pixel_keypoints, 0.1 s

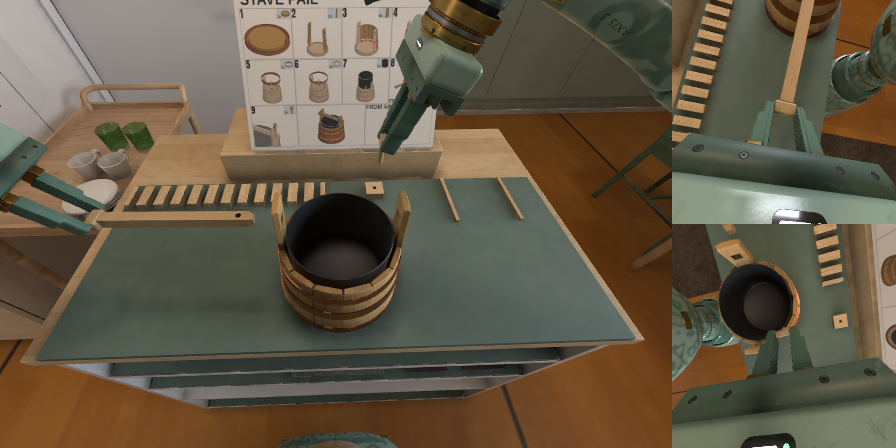R 70 -112 364, -34 60 73, -3 -78 62, 17. L -342 -10 381, 57 49 65, 3 78 -62, 27. Base. Camera 483, 0 -62 -78

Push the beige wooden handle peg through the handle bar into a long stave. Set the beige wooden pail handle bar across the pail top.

R610222504553377517551363488 L136405494252499516260481472
